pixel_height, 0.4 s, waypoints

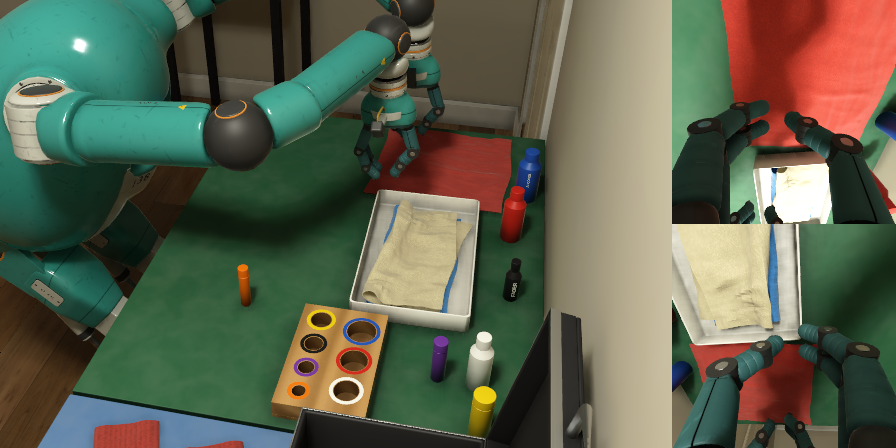R 90 747 1110, 6 100 -2, -97 6 23, 14, tips 0 -9 145, 12 22 147, -12 23 146. L 149 756 1259, 9 100 -3, 97 -9 -23, 15, tips 0 9 145, 12 -22 147, -12 -23 147. Base. Camera 847, 0 62 79, 100 0 0

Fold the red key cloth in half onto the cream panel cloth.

R393155083501501506501t500500500i500500499m500500500 L411113076503501512501i500500500m500500500 B500500500
